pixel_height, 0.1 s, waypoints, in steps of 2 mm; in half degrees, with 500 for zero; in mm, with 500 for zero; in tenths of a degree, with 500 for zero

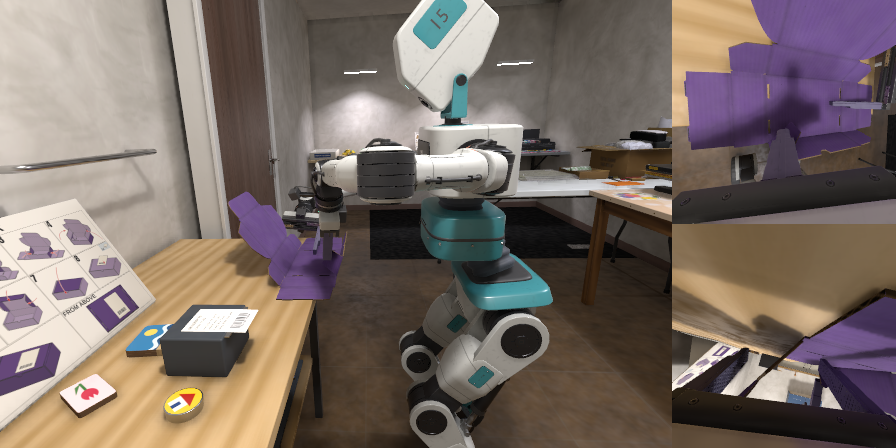R -153 381 1094, -11 39 -91, 99 10 -8, 128. L -39 346 924, -7 92 38, -6 -38 92, 0. Base. Camera 1206, -1 27 96, 100 4 0

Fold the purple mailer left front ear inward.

R294251406504500504501 L327254429500500500501 B500500500
